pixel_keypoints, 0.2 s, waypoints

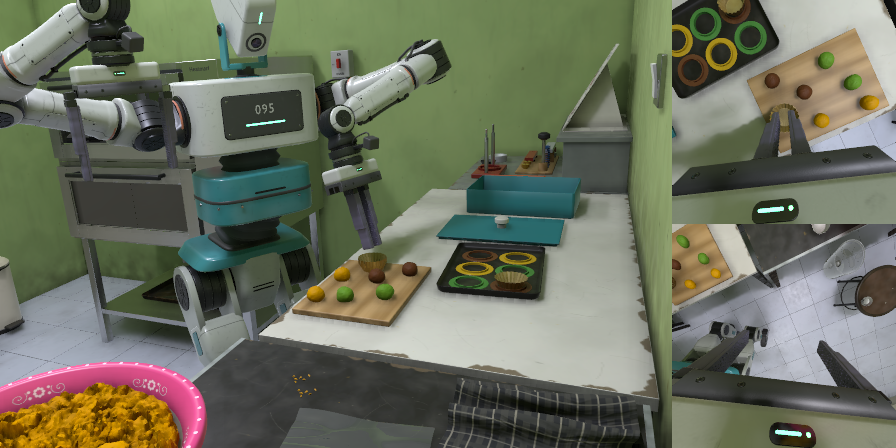R -342 -95 941, 7 96 28, -83 21 -52, 128. L 74 37 1177, 28 96 7, -66 25 -71, 16. Base. Camera 438, -7 -96 -28

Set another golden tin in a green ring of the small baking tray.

R284305500 L518446501530531503538525499 B500500500
